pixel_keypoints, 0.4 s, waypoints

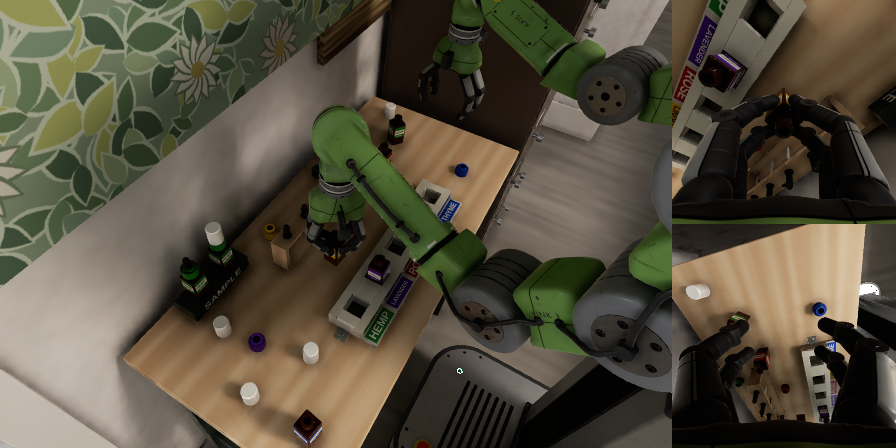R 244 -268 995, -1 63 78, 72 54 -42, 76, tips 18 -46 147, 18 46 146, -18 46 146, -18 -46 146. L -2 32 835, -3 63 78, -99 7 -9, 8, tips 19 11 146, 18 -12 146, -18 -12 145, -18 11 146. Base. Camera 763, 2 -62 -78

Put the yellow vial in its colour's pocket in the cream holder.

R622242500591302501629332498t500500500i500500500m500500500r500500500 L559416550547483545557481545t500487494i500519491m500516492r500483492 B500500500
